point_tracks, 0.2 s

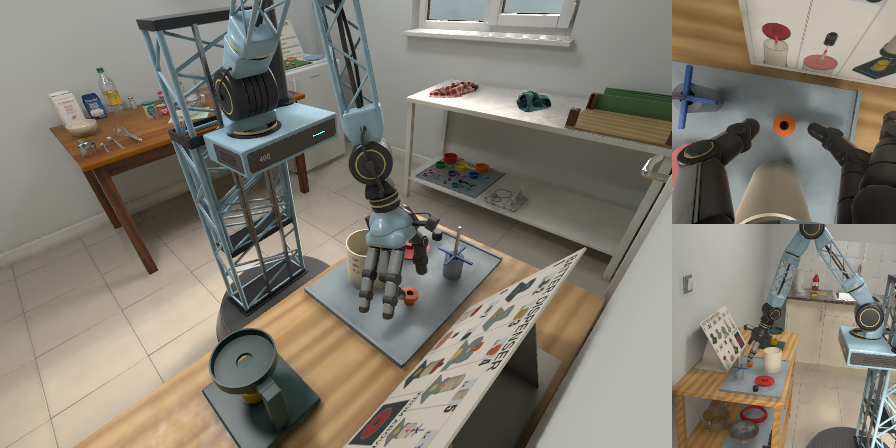R 162 118 758, 34 87 35, -64 49 -59, 65, tips 0 -45 176, 30 124 157, 0 43 178, -30 124 157. Camera 1418, -7 -81 -59
0: (393.6, 229.5, 0.716)
1: (418.8, 266.1, 0.783)
2: (398.7, 288.8, 0.733)
3: (0.000, -0.045, 0.176)
4: (0.030, 0.124, 0.157)
5: (0.000, 0.043, 0.178)
6: (-0.030, 0.124, 0.157)

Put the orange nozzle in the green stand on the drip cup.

0: (392.5, 235.8, 0.725)
1: (415.6, 273.5, 0.787)
2: (399.6, 291.7, 0.747)
3: (0.000, -0.035, 0.176)
4: (0.030, 0.124, 0.158)
5: (0.000, 0.033, 0.178)
6: (-0.030, 0.124, 0.158)
